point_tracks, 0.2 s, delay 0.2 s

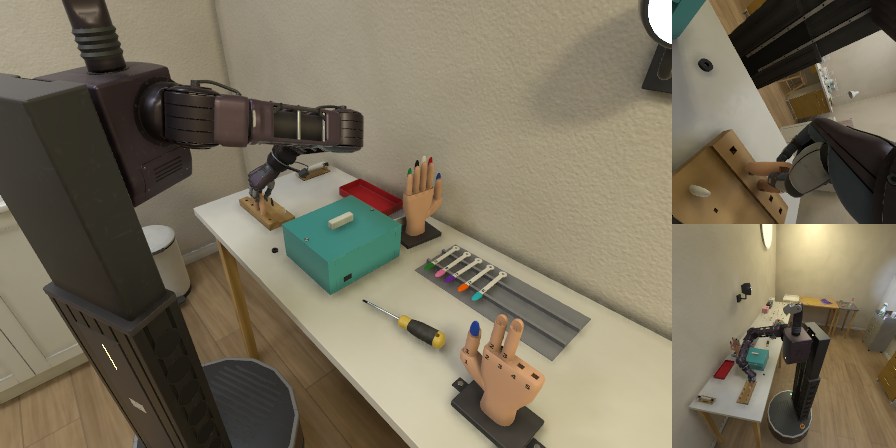R -224 -77 1141, -21 59 78, -79 37 -50, 6, tips 13 25 105, 13 50 105, 6 36 60, -8 34 54, -18 33 49. Base. Camera 644, -4 -83 -56
0: (262.6, 169.1, 1.047)
1: (263.7, 195.8, 1.147)
2: (256.0, 198.7, 1.134)
3: (0.013, 0.025, 0.105)
4: (0.013, 0.050, 0.105)
5: (0.006, 0.036, 0.060)
6: (-0.008, 0.034, 0.054)
7: (-0.018, 0.033, 0.049)
base: (0.000, 0.000, 0.000)

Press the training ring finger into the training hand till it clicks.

0: (266.1, 156.2, 1.004)
1: (267.9, 184.9, 1.104)
2: (261.5, 186.9, 1.096)
3: (0.014, 0.033, 0.103)
4: (0.015, 0.041, 0.103)
5: (0.006, 0.036, 0.056)
6: (-0.008, 0.034, 0.051)
7: (-0.017, 0.033, 0.046)
